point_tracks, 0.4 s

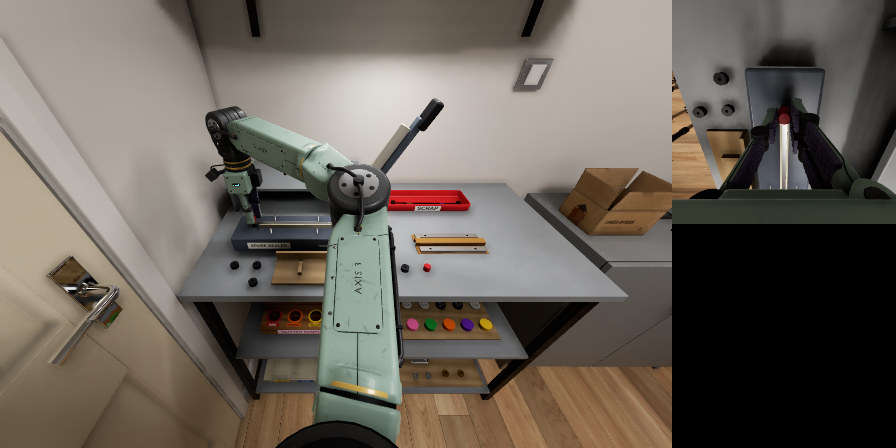R -238 -25 694, 0 79 62, 0 -62 79, 15. Base. Head 0 38. Camera 509, 0 -78 -62
0: (240.7, 175.8, 0.620)
1: (248.9, 218.0, 0.680)
2: (252.3, 210.6, 0.708)
base: (0.000, 0.000, 0.000)
head: (0.008, 0.671)

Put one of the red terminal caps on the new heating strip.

0: (240.6, 175.1, 0.620)
1: (248.1, 219.0, 0.674)
2: (252.9, 208.6, 0.713)
